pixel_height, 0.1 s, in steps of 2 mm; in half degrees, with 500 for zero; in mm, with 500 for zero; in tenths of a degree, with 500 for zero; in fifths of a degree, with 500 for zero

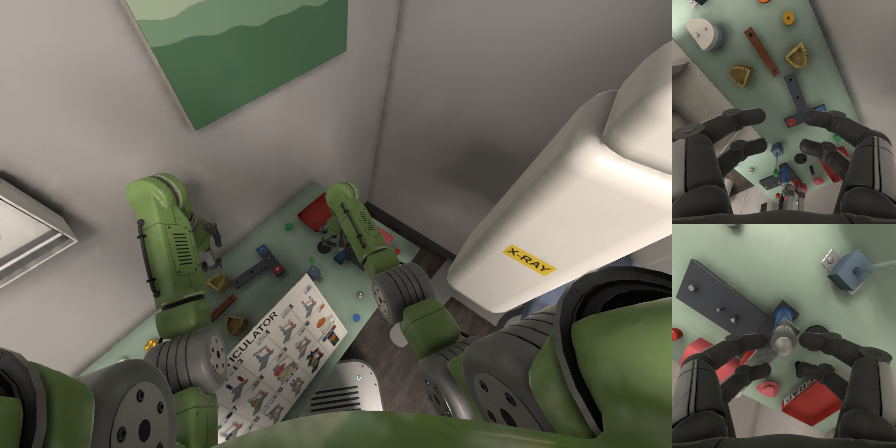R 20 768 443, 0 100 0, -100 0 1, 30, tips 19 -23 131, 18 23 130, -18 23 131, -18 -22 131. L -338 610 308, 0 100 1, -27 0 96, 37, tips 18 26 130, 18 -26 131, -18 -26 130, -18 26 130. Base. Head -7 56. Camera 1673, 0 83 56, 100 0 0

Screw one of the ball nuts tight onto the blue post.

R338242452500443500499t500500500i500501500m500500500r500500500 L212255532500500500499t500499499i500501499m500501500r500500500 B500500500
